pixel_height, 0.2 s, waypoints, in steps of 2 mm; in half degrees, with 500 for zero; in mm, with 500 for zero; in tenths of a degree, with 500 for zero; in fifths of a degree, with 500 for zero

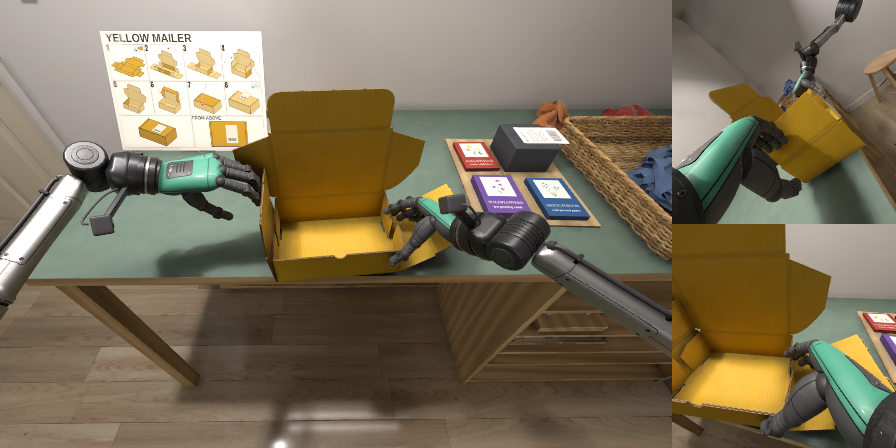R 108 435 375, -63 77 10, 6 -8 100, 96, tips 15 -9 123, 23 105 124, 3 111 123, -13 106 122, -28 103 103. L -173 383 398, 48 85 22, -86 50 -9, 55, tips 15 -11 125, 21 -82 125, 4 -81 125, -12 -83 122, -28 -85 110. Base. Head 0 41. Camera 1318, 0 73 68, 100 0 0

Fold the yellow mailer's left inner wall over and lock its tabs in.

R391235438498501500490t500513503i498494502m501493502r500498500l500500500 L244205468500500501501t500500500i500500500m500500500r500500500 B500500500
